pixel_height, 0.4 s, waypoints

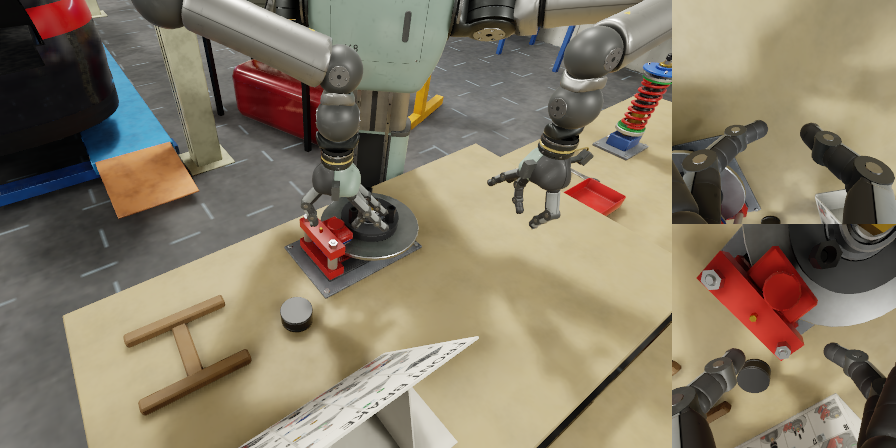R 5 547 615, -1 100 1, 100 1 -3, 69, tips 0 -44 145, 23 102 130, 0 43 146, -23 100 131. L 394 513 604, 1 100 0, 27 0 -96, 28, tips 0 24 145, 23 -102 129, 0 -22 147, -23 -102 129. Base. Camera 707, 1 67 74, 100 -1 0

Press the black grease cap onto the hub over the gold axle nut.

R299291089499557501510t500494500i500501499m500505500r500503497 L527213194500500500500t500500501i500500500m500500500r500500500 B500500500
